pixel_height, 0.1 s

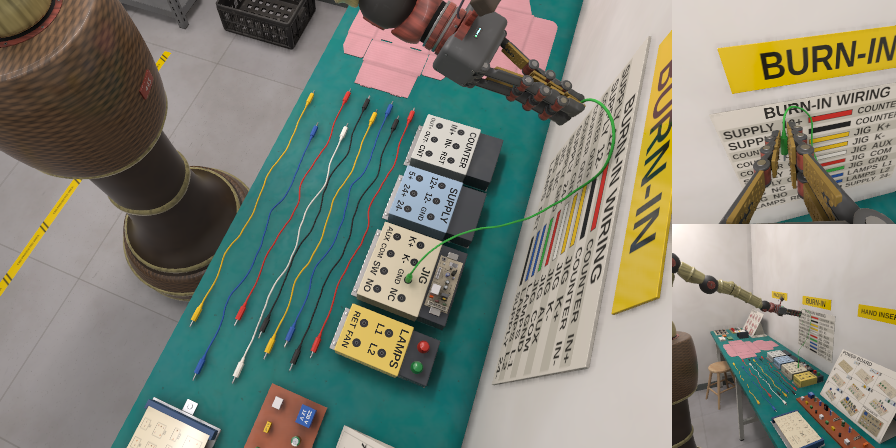R 285 493 379, 85 25 -48, -51 8 -86, 10. Base. Camera 895, -4 92 39, 100 5 0

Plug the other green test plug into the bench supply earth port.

R551131342492499493490 B500500500
